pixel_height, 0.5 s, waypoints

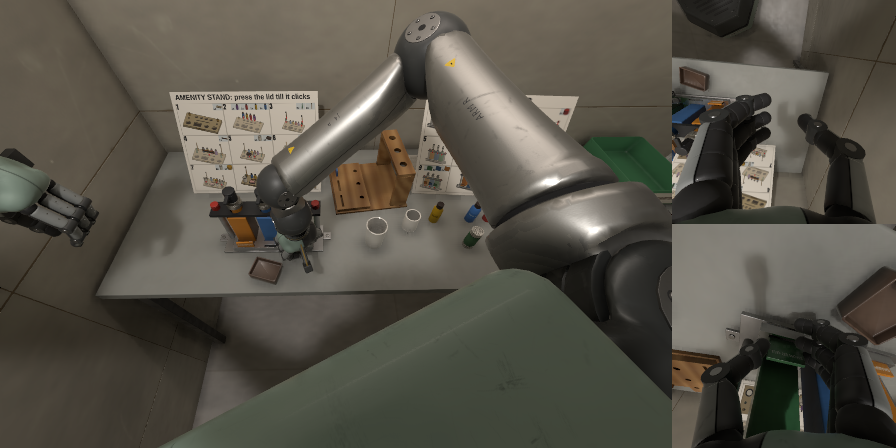R -94 622 365, -5 96 29, -91 7 -40, 28, tips 0 -25 144, 23 20 145, 0 21 146, -23 28 147. L -471 385 257, -1 100 0, -100 -1 -3, 30, tips 0 25 145, 23 -23 147, 0 -23 147, -23 -23 147. Base. Head -26 55. Camera 668, 0 82 57, 100 0 0

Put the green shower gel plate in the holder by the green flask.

R300244044499500500488t500503500i500502501m500501500r500492499 L065228284500500500499t500500500i500500500m500499500r500500500 B500500500
